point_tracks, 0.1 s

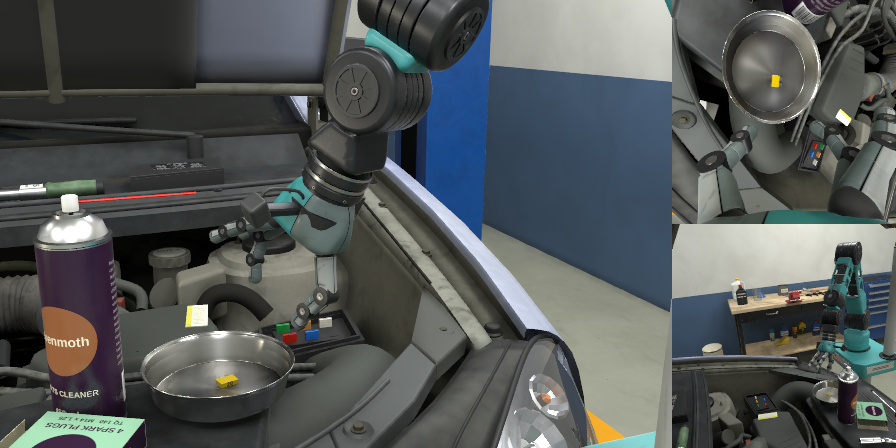R -56 68 734, -41 81 43, -65 -59 48, 54, tips 0 -35 122, 19 86 108, 0 34 123, -19 86 108. Camera 1240, -1 -97 -26
0: (327.2, 191.7, 0.683)
1: (301.6, 316.3, 0.716)
2: (255.1, 268.7, 0.752)
3: (0.000, -0.035, 0.122)
4: (0.019, 0.086, 0.108)
5: (0.000, 0.034, 0.123)
6: (-0.019, 0.086, 0.108)

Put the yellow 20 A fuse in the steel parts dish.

0: (346.4, 172.1, 0.683)
1: (320.5, 297.9, 0.717)
2: (272.6, 250.9, 0.753)
3: (0.000, -0.036, 0.122)
